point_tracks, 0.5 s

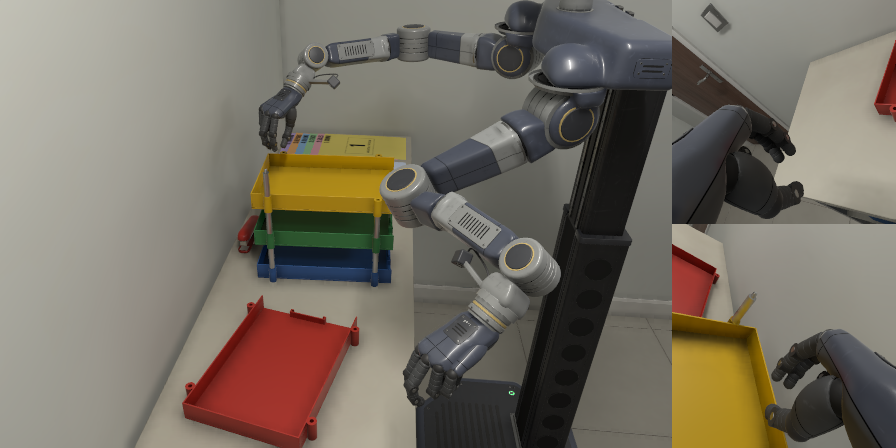R -146 -202 1414, -13 91 40, -63 23 -74, 24, tips 15 27 124, 24 66 126, 6 66 125, -10 40 66, -22 39 59. L 139 250 842, -15 89 43, 86 -10 50, 28, tips 15 -25 125, 24 -68 126, 7 -69 125, -10 -41 66, -22 -39 60. Base. Camera 868, 0 -86 -52
0: (281.4, 95.5, 1.366)
1: (283.1, 141.9, 1.430)
2: (270.7, 144.1, 1.398)
3: (0.015, 0.027, 0.124)
4: (0.024, 0.066, 0.126)
5: (0.006, 0.066, 0.125)
6: (-0.010, 0.040, 0.066)
7: (-0.022, 0.039, 0.059)
10: (446.8, 324.9, 0.789)
11: (440.1, 385.7, 0.854)
12: (415.2, 393.7, 0.830)
13: (0.015, -0.025, 0.125)
14: (0.024, -0.068, 0.126)
15: (0.007, -0.069, 0.125)
16: (-0.010, -0.041, 0.066)
17: (-0.022, -0.039, 0.060)
base: (0.000, 0.000, 0.000)

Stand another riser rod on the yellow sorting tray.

0: (291.0, 96.0, 1.482)
1: (292.2, 139.1, 1.545)
2: (278.5, 139.8, 1.519)
5: (0.006, 0.067, 0.125)
7: (-0.021, 0.039, 0.059)
10: (446.8, 324.3, 0.789)
11: (440.0, 385.2, 0.853)
12: (415.4, 393.0, 0.830)
13: (0.015, -0.026, 0.124)
17: (-0.021, -0.039, 0.060)
